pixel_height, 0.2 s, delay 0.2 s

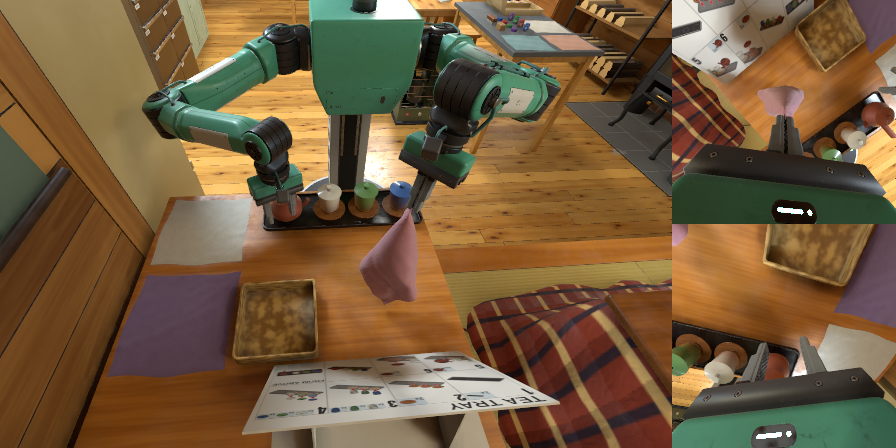R -121 550 497, 0 100 0, -87 1 -50, 46. L 161 410 403, -17 97 -17, -73 -1 68, 2. Base. Camera 725, 2 76 65, 100 -2 0

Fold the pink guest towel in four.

R280213175 L395208331493496505502 B500500500
